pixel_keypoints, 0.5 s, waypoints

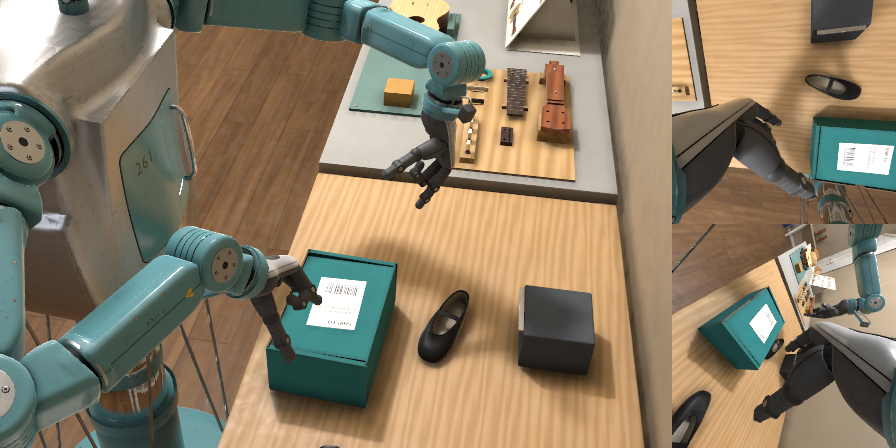R -45 133 1123, 45 78 44, 30 -59 75, 68, tips 15 -11 123, 15 101 125, 6 44 74. L 115 -58 1376, -68 72 9, -52 -39 -76, 71, tips 15 12 123, 15 -105 124, 7 -43 74. Base. Camera 1801, 0 -78 -62

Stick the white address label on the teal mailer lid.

R439519553473636563484599538t500528501i500479500m500500500 L618367500555427499581464501t500500500i500500500m500500500 B500500500
